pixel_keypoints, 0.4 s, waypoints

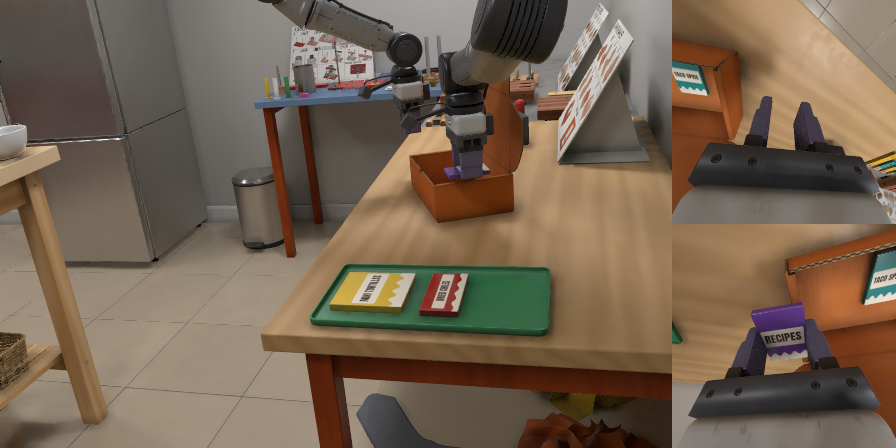R 241 -105 1229, 12 93 35, -6 -34 94, 49. L 170 -223 1532, 13 93 35, -10 -34 94, 30. Base. Camera 469, -12 -93 -35

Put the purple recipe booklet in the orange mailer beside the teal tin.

R614305568621401572613390561 L568275500 B500500500
